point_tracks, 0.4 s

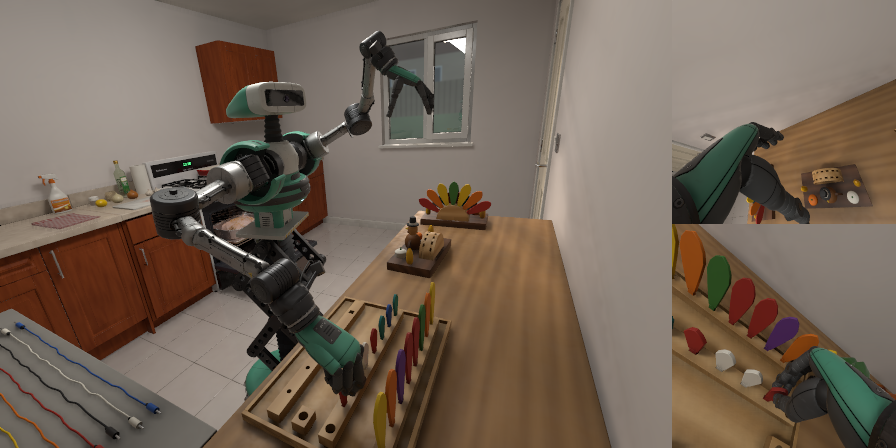R 14 281 548, 8 94 33, 88 8 -46, 1, tips 15 36 124, 25 51 125, 6 53 124, -10 40 63, -21 40 57. L 222 -340 947, 8 94 33, -97 -1 25, 96, tips 15 12 123, 21 -106 124, 4 -106 125, -13 -107 122, -28 -104 102. Base. Camera 1402, -8 -94 -33
0: (337.8, 326.0, 0.509)
1: (338.1, 381.1, 0.553)
2: (348.5, 384.9, 0.543)
3: (0.015, 0.036, 0.124)
4: (0.025, 0.051, 0.125)
5: (0.006, 0.053, 0.124)
6: (-0.010, 0.040, 0.063)
7: (-0.021, 0.040, 0.057)
10: (408.0, 67.1, 0.908)
11: (388.7, 112.4, 0.962)
12: (428.0, 109.2, 0.933)
13: (0.015, 0.012, 0.123)
14: (0.021, -0.106, 0.124)
15: (0.004, -0.106, 0.125)
16: (-0.013, -0.107, 0.122)
17: (-0.028, -0.104, 0.102)
base: (0.000, 0.000, 0.000)

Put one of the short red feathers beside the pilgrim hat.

0: (336.5, 309.1, 0.499)
1: (337.0, 366.7, 0.543)
2: (347.3, 370.2, 0.533)
3: (0.018, 0.061, 0.113)
4: (0.020, 0.037, 0.120)
5: (0.005, 0.043, 0.119)
6: (-0.010, 0.040, 0.059)
7: (-0.021, 0.040, 0.055)
10: (407.9, 67.1, 0.908)
11: (388.6, 112.3, 0.962)
12: (427.9, 109.2, 0.933)
